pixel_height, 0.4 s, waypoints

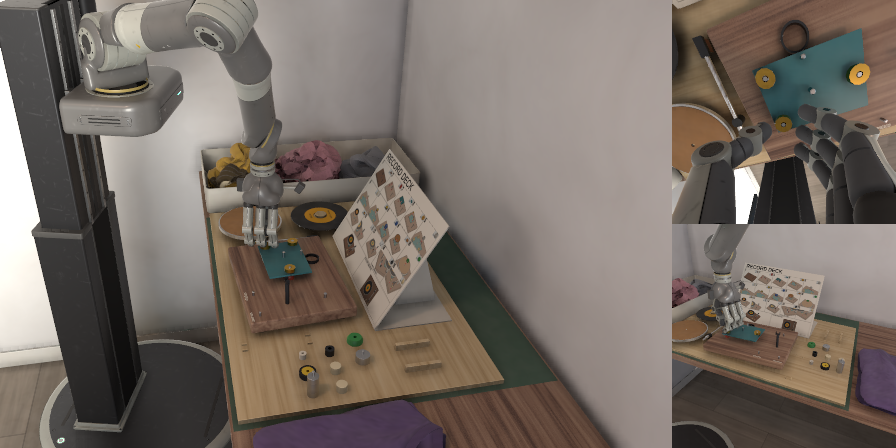R -154 845 1397, 0 100 0, -9 0 -100, 32, tips 0 -29 176, 30 27 178, 0 26 178, -30 26 178. Base. Camera 959, 2 50 87, 100 -3 0

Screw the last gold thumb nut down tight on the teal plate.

R264233114500500500621t500441502i500590485m500565500r500591484 B500500500
